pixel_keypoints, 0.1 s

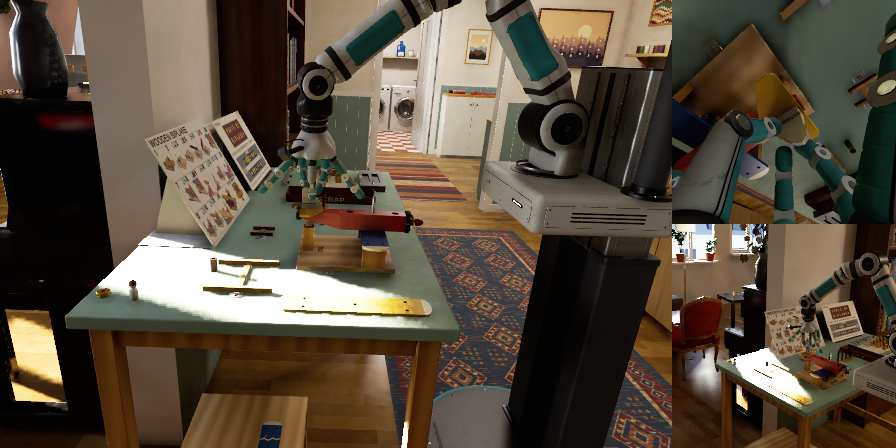R -55 -78 1082, -5 87 48, 1 -48 88, 20, tips 0 -17 146, 112 -36 130, 11 15 146, -11 14 147, -111 -36 131. Base. Camera 455, 4 -94 -34

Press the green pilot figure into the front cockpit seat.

R477360488475442486476429492t500499500i500500500m500500500r500500500l499500499 B500500500
